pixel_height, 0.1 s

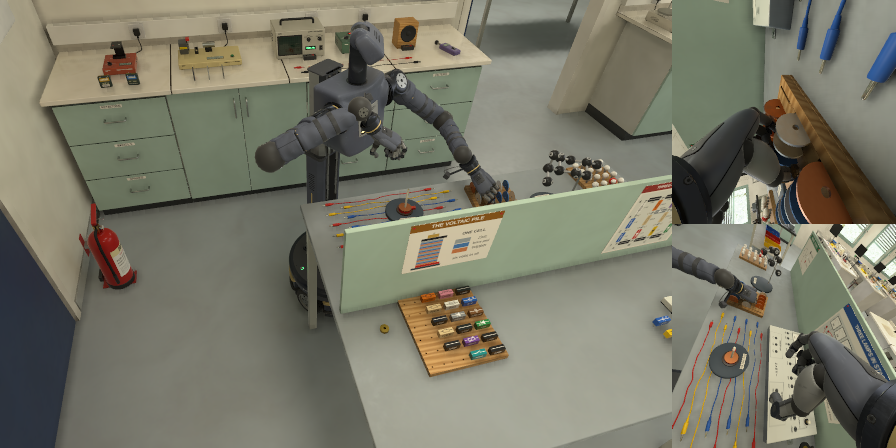R 203 889 1238, 1 99 11, 99 0 -13, 40, tips 15 9 116, 15 85 117, 7 43 74, -10 40 66, -22 39 60. L 687 1204 1409, 69 72 9, -13 0 99, 29, tips 15 -16 124, 15 -76 125, 6 -43 72, -10 -40 64, -21 -39 58. Base. Camera 1238, 2 70 71, 100 -3 0

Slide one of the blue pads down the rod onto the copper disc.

R387156349500500500501t500500500i500501501m500500500r500500500l500500500 L490196039500500500485t501493499i501508499m500500497r500500497l500500497
